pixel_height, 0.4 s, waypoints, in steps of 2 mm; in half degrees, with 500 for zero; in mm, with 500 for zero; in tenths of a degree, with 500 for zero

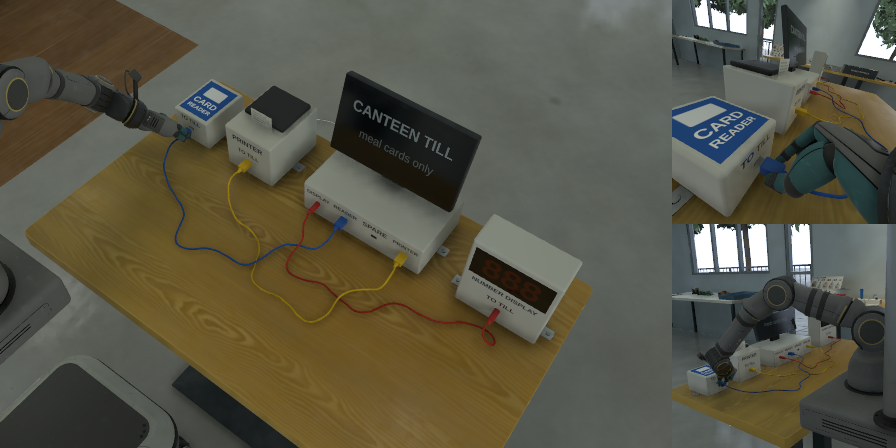R -308 1116 1097, 33 83 46, 83 -2 -56, 7, tips 13 23 104, 13 50 106, 5 37 54. Base. Camera 1913, 3 80 60, 100 -4 0

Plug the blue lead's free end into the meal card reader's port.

R184131399501502500493t501511497i502489496m500500500
